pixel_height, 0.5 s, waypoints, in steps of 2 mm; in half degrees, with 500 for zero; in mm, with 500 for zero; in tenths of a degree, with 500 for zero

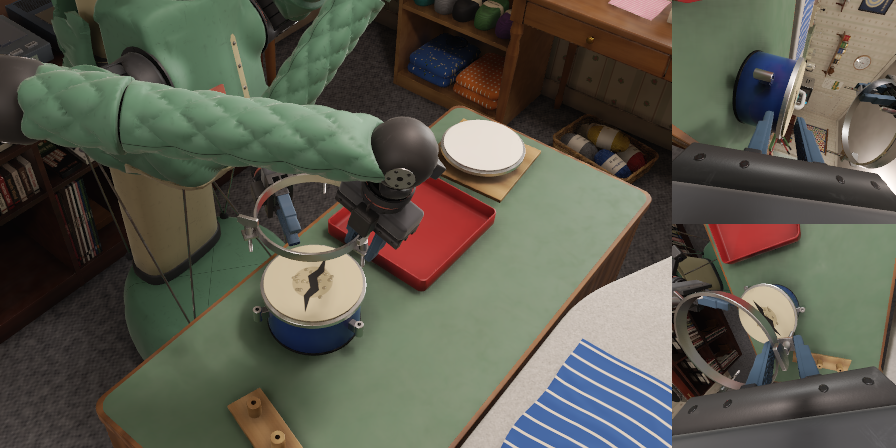R 45 812 757, -20 97 17, 74 26 -62, 28. L -66 969 929, 33 22 -92, 8 -97 -21, 30. Base. Camera 1926, 1 71 70, 100 -1 0

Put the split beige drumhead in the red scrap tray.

R361243557500500500473 L296244476 B500500500
